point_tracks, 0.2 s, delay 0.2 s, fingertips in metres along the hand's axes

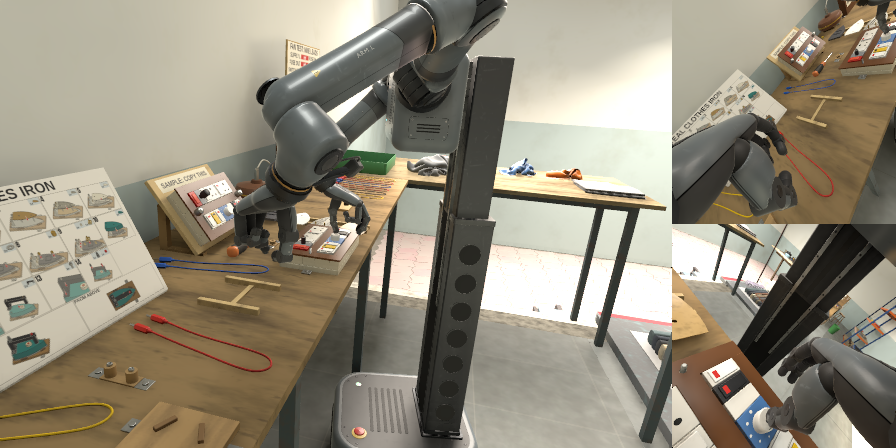R 32 11 1229, 0 95 30, 100 -2 4, 46, tips 16 16 124, 26 78 125, 6 78 125, -13 41 67. L -106 53 690, -6 95 30, 74 24 -63, 11, tips 17 -27 108, 26 -66 109, 6 -44 75, -13 -40 67. Base. Camera 463, 6 -95 -30
0: (346.8, 184.9, 1.192)
1: (334.8, 227.3, 1.227)
2: (358.4, 226.9, 1.230)
3 thumb: (0.016, 0.016, 0.124)
4 index: (0.026, 0.078, 0.125)
5 middle: (0.006, 0.078, 0.125)
6 ring: (-0.013, 0.041, 0.067)
10: (268.0, 181.7, 0.653)
11: (273.7, 259.8, 0.680)
12: (261.0, 254.1, 0.699)
13 thumb: (0.017, -0.027, 0.108)
14 index: (0.026, -0.066, 0.109)
15 middle: (0.006, -0.044, 0.075)
16 ring: (-0.013, -0.040, 0.067)
base: (0.000, 0.000, 0.000)

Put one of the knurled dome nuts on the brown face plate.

0: (347.9, 163.0, 1.175)
1: (336.0, 206.7, 1.209)
2: (360.0, 206.2, 1.212)
3 thumb: (0.017, 0.016, 0.124)
6 ring: (-0.013, 0.041, 0.066)
10: (267.9, 181.3, 0.653)
11: (273.5, 259.5, 0.680)
12: (260.8, 253.7, 0.699)
